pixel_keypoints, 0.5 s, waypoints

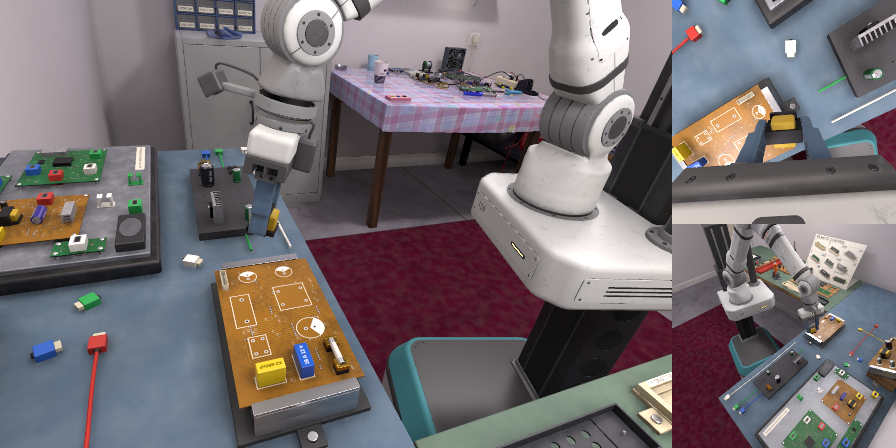R -93 -10 510, -26 86 43, 7 -43 90, 39. Camera 358, 9 -86 -51

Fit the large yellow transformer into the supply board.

R456431370456593411446555391
